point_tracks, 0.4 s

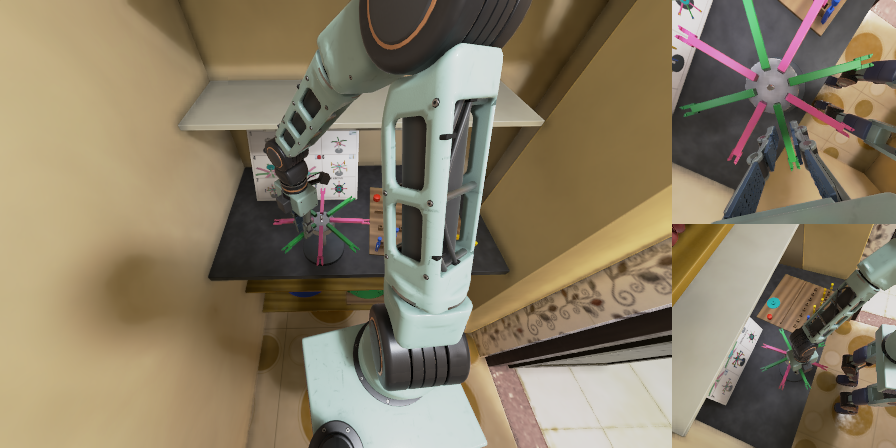R -97 15 694, 1 60 80, 72 56 -42, 23. Camera 753, 0 -60 -80
0: (297.4, 201.3, 0.598)
1: (298.4, 223.9, 0.703)
2: (307.7, 231.9, 0.685)

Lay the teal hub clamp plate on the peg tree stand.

0: (309.7, 186.4, 0.585)
1: (305.9, 208.4, 0.697)
2: (320.1, 222.0, 0.668)
